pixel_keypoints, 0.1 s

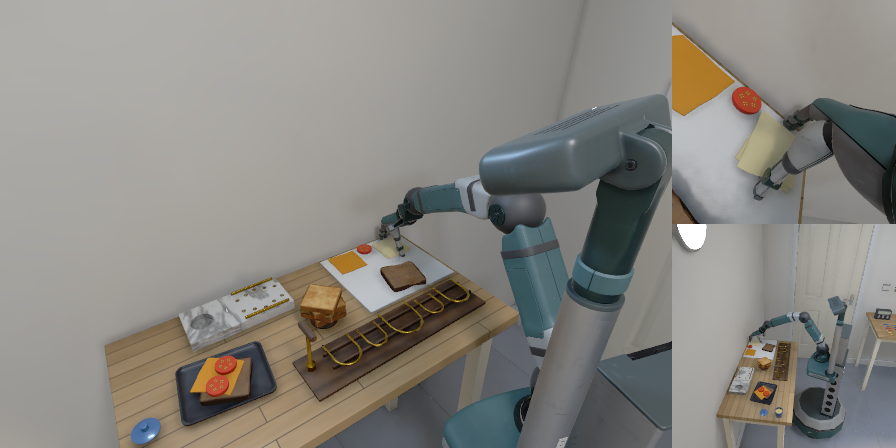R 178 64 1282, 9 84 54, -43 -45 78, 96, tips 15 -11 123, 21 102 125, 4 105 125. Camera 731, -4 -86 -50

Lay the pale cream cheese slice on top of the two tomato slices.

R554481500563540506547518494t500514501i500490500m500488500
